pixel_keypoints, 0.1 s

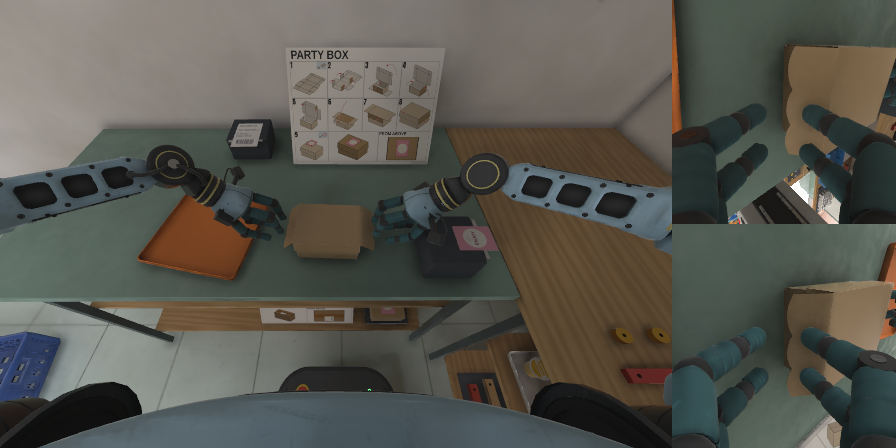R 107 10 541, -64 43 63, -77 -39 -51, 25, tips 19 -21 131, 19 20 131, -19 21 131, -19 -21 131. L -142 5 546, 65 45 61, 76 -36 -54, 26, tips 18 21 131, 19 -21 131, -19 -21 131, -19 21 131. Base. Head 0 54. Camera 512, 0 -58 -81

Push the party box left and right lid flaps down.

R592469508553513510538501504t500499500m500500500r500500500 L389463509443499510433508503t500500500i500500500r500500500 B500500500 E500500
